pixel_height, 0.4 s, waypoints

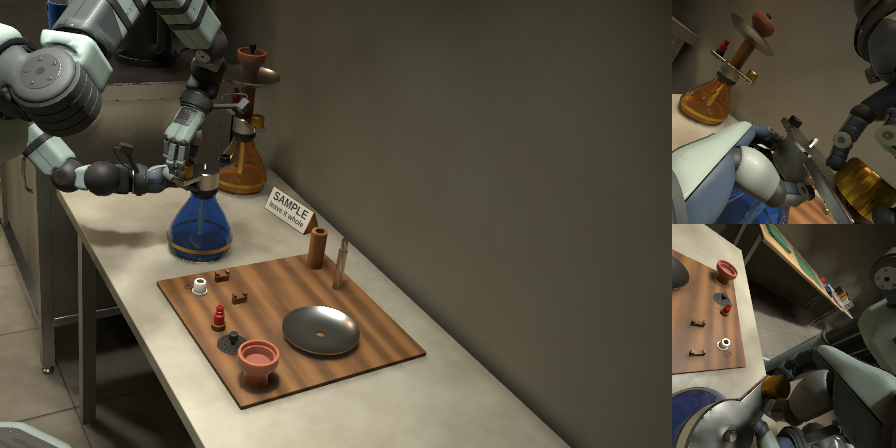R -203 629 1341, 0 100 0, -36 0 -93, 27, tips 13 18 104, 20 58 106, 5 57 106, -8 34 56. L -171 678 1395, 92 0 -40, -40 1 -92, 50, tips 14 -6 104, 18 -68 105, 5 -69 105, -9 -66 102. Base. Camera 834, 7 46 88, 99 -15 0

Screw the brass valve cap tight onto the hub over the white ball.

R183168203500534500482t501518496i499489498m500493497r500500497 L202183150499500501485t501463491i498518497m500510498r500505499 B500500500
